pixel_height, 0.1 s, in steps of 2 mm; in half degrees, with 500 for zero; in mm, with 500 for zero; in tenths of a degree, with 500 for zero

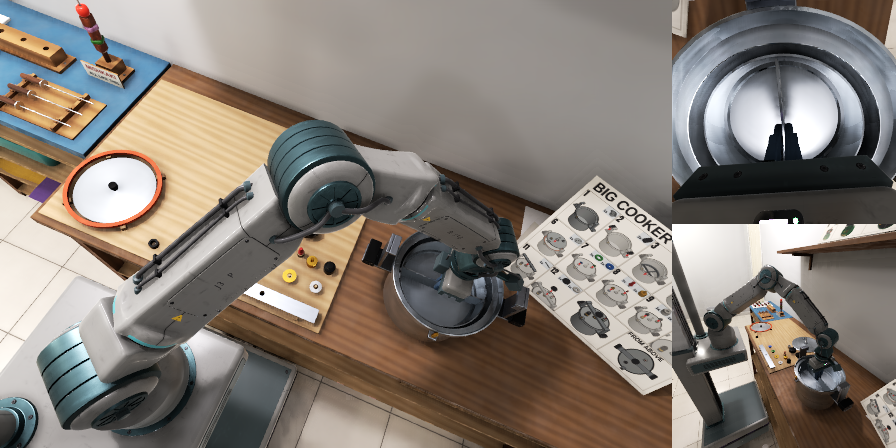R 312 742 250, -1 100 0, -37 0 -93, 3. Base. Camera 1626, 10 88 46, 99 -11 0

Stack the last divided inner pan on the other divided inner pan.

R439285439500500500497
